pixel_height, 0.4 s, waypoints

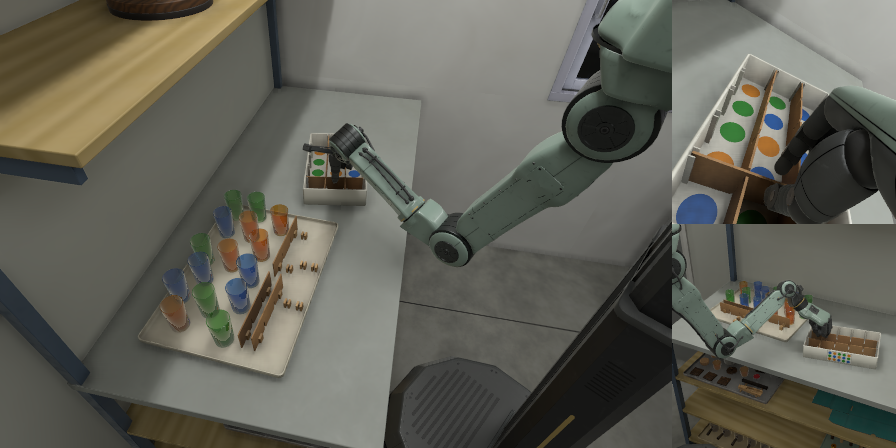R 10 745 993, -13 98 13, 20 -11 97, 4, tips 19 39 149, 21 73 150, 8 53 84, -13 50 75. Base. Camera 817, 1 69 72, 100 -1 0

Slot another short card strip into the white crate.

R327175100501469496501t500500500i500501499m499501504r500499504 B500500500
